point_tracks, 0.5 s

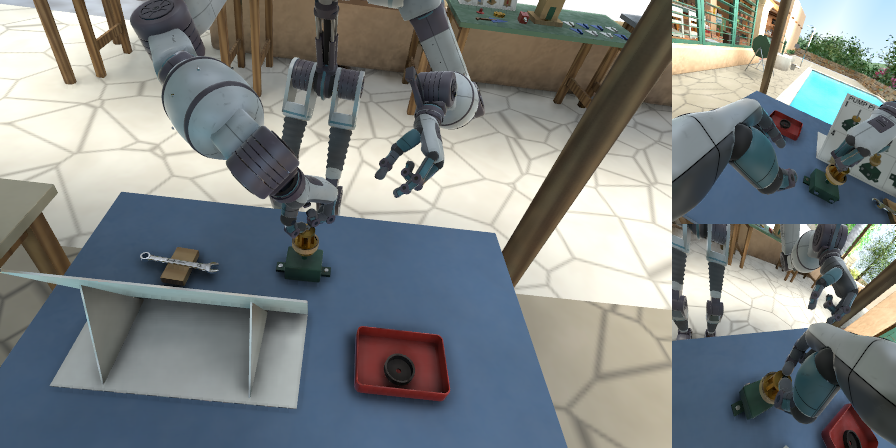R -58 12 816, -12 71 69, 78 -37 51, 0, tips 25 43 133, 28 71 135, 9 54 87. L 121 -93 862, -72 69 11, -52 -63 58, 26, tips 22 -26 153, 22 -90 155, 9 -54 92. Camera 716, 10 -71 -69
0: (311.3, 182.9, 0.734)
1: (302.9, 230.5, 0.811)
2: (310.8, 226.9, 0.821)
3: (0.025, 0.043, 0.133)
4: (0.028, 0.071, 0.135)
5: (0.009, 0.054, 0.087)
10: (432.1, 140.9, 0.849)
11: (384.7, 174.3, 0.875)
12: (397.2, 186.2, 0.849)
13: (0.022, -0.026, 0.153)
14: (0.022, -0.090, 0.155)
15: (0.009, -0.054, 0.092)

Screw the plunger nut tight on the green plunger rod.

0: (309.4, 183.0, 0.733)
1: (301.1, 227.7, 0.817)
2: (310.5, 230.0, 0.815)
3: (0.025, 0.051, 0.130)
4: (0.029, 0.064, 0.132)
5: (0.009, 0.054, 0.080)
10: (431.7, 140.8, 0.848)
11: (384.3, 174.3, 0.875)
12: (396.9, 186.3, 0.848)
